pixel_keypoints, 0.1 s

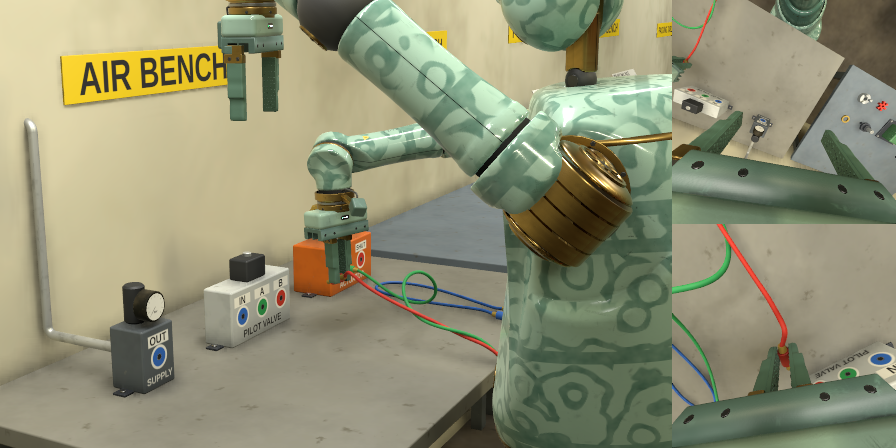R 6 91 1749, 6 98 18, -75 17 -64, 14. L -108 -157 1321, 1 98 21, -28 21 -94, 110. Base. Camera 1434, -1 -98 -22

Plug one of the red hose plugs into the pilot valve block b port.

R497491500500587504492590508 L416188500 B500500500
